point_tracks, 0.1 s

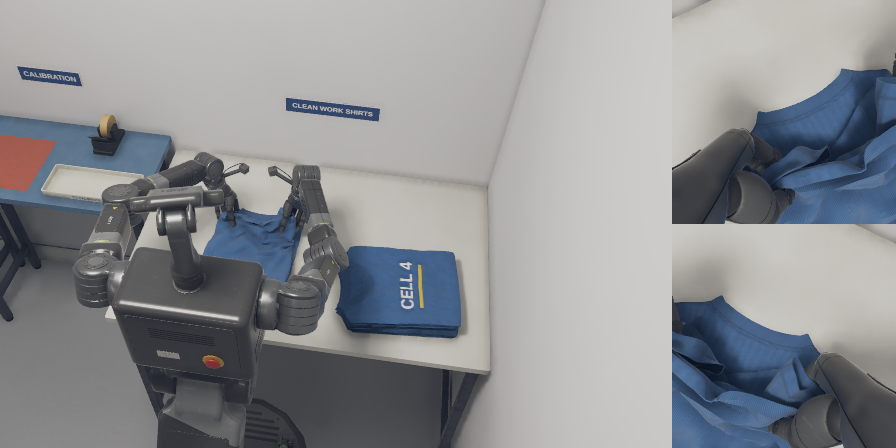R -166 13 2076, -38 90 20, 8 -18 98, 0, tips 15 36 126, 21 51 126, 6 51 127, -13 48 122, -27 49 109. L -322 -4 2082, 17 97 17, -8 18 -98, 0, tips 14 -44 122, 24 -54 126, 4 -54 125, -13 -49 122, -28 -51 109. Base. Camera 2444, 4 -65 -76
0: (296.1, 192.3, 2.052)
1: (281.5, 227.8, 2.066)
2: (282.5, 226.6, 2.085)
3: (0.015, 0.036, 0.126)
4: (0.021, 0.051, 0.126)
5: (0.006, 0.051, 0.127)
6: (-0.013, 0.048, 0.122)
7: (-0.027, 0.049, 0.109)
10: (225.5, 184.5, 2.061)
11: (232.2, 222.4, 2.072)
12: (233.7, 221.3, 2.092)
13: (0.014, -0.044, 0.122)
14: (0.024, -0.054, 0.126)
15: (0.004, -0.054, 0.125)
16: (-0.013, -0.049, 0.122)
17: (-0.028, -0.051, 0.109)
base: (0.000, 0.000, 0.000)

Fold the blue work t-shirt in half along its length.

0: (296.3, 193.5, 2.062)
1: (281.7, 228.9, 2.074)
2: (282.7, 227.8, 2.093)
3: (0.019, 0.072, 0.109)
4: (0.019, 0.031, 0.117)
5: (0.005, 0.040, 0.121)
7: (-0.028, 0.050, 0.109)
10: (226.1, 186.0, 2.072)
11: (232.4, 223.8, 2.080)
12: (233.9, 222.8, 2.100)
13: (0.018, -0.069, 0.110)
14: (0.020, -0.038, 0.118)
15: (0.005, -0.046, 0.121)
16: (-0.013, -0.050, 0.122)
17: (-0.028, -0.050, 0.109)
